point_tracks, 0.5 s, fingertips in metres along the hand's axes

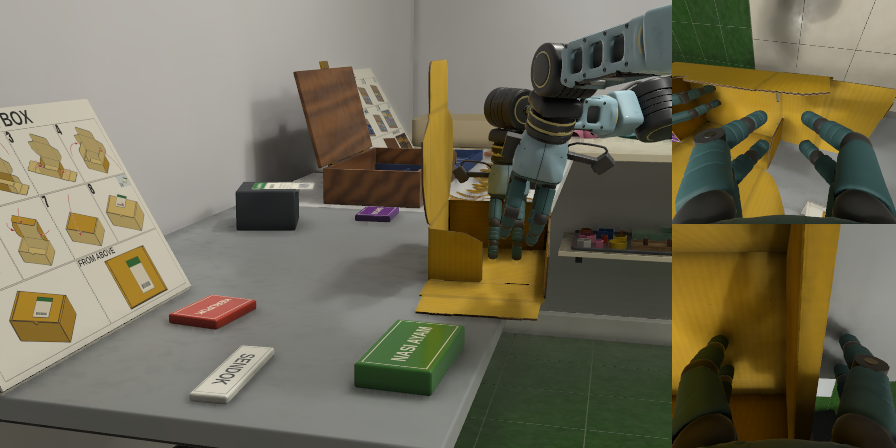R 282 31 1518, 0 98 20, 23 -20 95, 112, tips 19 -66 131, 19 66 131, -19 66 131, -19 -66 131. L 249 -2 1246, -15 85 51, -22 47 -85, 34, tips 18 26 131, 19 -25 131, -19 -25 131, -19 26 131. Base. Camera 1139, -1 -98 -19
0: (508.5, 169.9, 1.494)
1: (503.8, 251.1, 1.455)
2: (508.0, 233.8, 1.581)
3 thumb: (0.019, -0.066, 0.131)
4 index: (0.019, 0.066, 0.131)
5 middle: (-0.019, 0.066, 0.131)
6 ring: (-0.019, -0.066, 0.131)
10: (543.2, 142.8, 1.184)
11: (518.3, 231.5, 1.222)
12: (520.5, 212.5, 1.269)
13 thumb: (0.018, 0.026, 0.131)
14 index: (0.019, -0.025, 0.131)
15 middle: (-0.019, -0.025, 0.131)
16 ring: (-0.019, 0.026, 0.131)
base: (0.000, 0.000, 0.000)

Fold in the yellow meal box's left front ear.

0: (507.8, 178.6, 1.489)
1: (503.1, 261.5, 1.458)
2: (508.3, 239.0, 1.582)
3 thumb: (0.020, -0.065, 0.132)
6 ring: (-0.019, -0.062, 0.133)
10: (605.5, 169.4, 1.114)
11: (576.9, 259.2, 1.164)
12: (577.0, 234.4, 1.207)
16 ring: (-0.019, 0.025, 0.132)
